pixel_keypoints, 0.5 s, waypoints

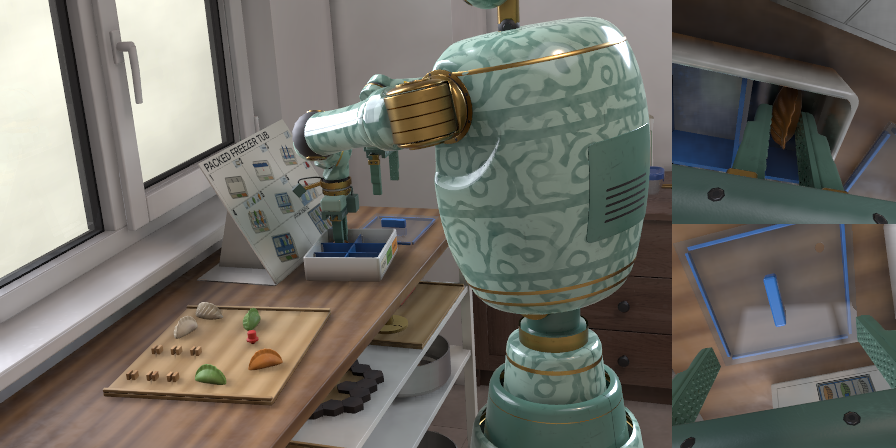R 118 -98 2276, 9 95 31, -38 32 -87, 110. L 13 44 2175, 9 95 31, 26 -32 91, 21. Base. Camera 740, -9 -95 -31

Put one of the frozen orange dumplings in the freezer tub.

R545362500558425500539448500 L500453500507523502502534499 B500500500
